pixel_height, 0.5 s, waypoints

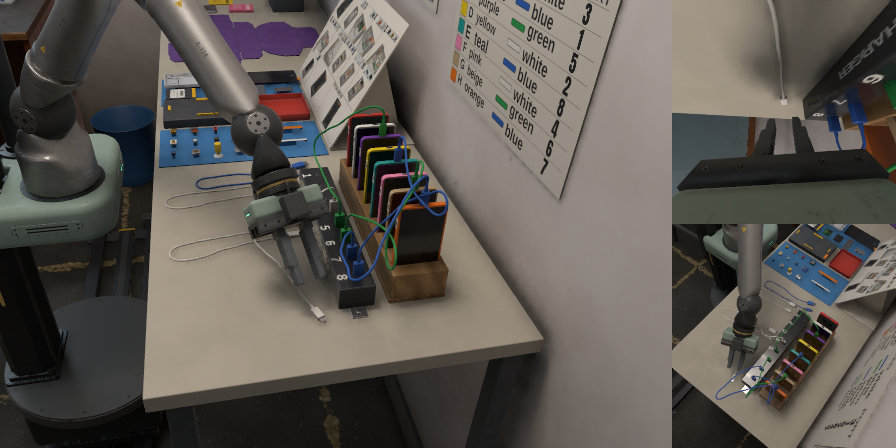R -20 561 650, 37 70 -61, 85 2 53, 23. Base. Camera 621, 2 59 81, 100 -4 0

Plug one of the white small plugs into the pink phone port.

R313291038502501499500 B500500500
